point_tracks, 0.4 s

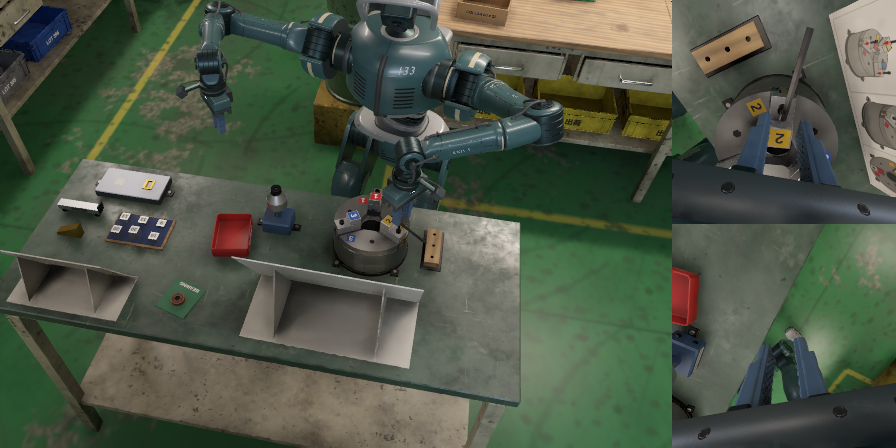R -325 -274 1725, -1 67 75, -50 -65 57, 22. L 162 -18 1526, -1 66 75, -73 51 -45, 26. Base. Camera 1326, 1 -66 -75
0: (212.9, 89.5, 1.636)
1: (221.5, 129.3, 1.713)
2: (215.8, 120.9, 1.737)
10: (404.9, 181.4, 1.436)
11: (394.0, 220.5, 1.516)
12: (406.7, 211.2, 1.537)
base: (0.000, 0.000, 0.000)

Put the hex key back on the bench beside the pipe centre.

0: (212.8, 89.6, 1.636)
1: (221.5, 129.3, 1.713)
2: (215.7, 121.0, 1.737)
10: (404.7, 185.5, 1.445)
11: (393.7, 224.0, 1.526)
12: (406.8, 214.9, 1.546)
